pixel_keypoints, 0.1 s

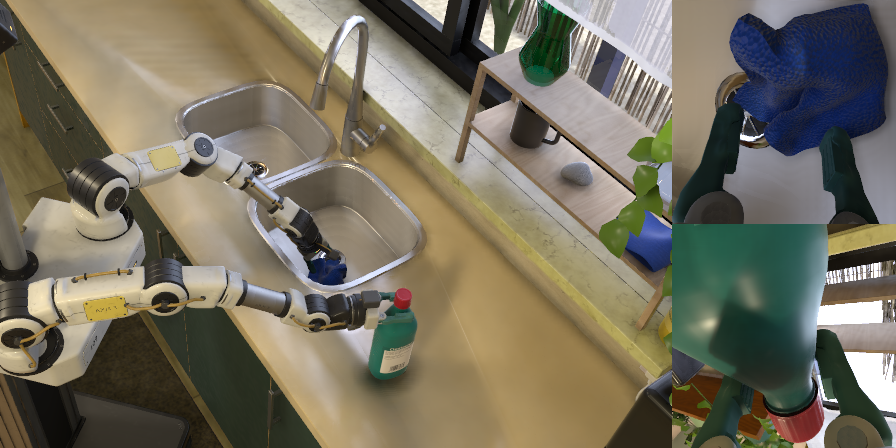R 144 175 1693, 98 -5 20, -17 -73 66, 39. L -39 100 2203, 31 54 78, -78 62 -12, 55. Camera 2468, 8 -68 -73

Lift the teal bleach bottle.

R512628500572647494562597506 L470518500
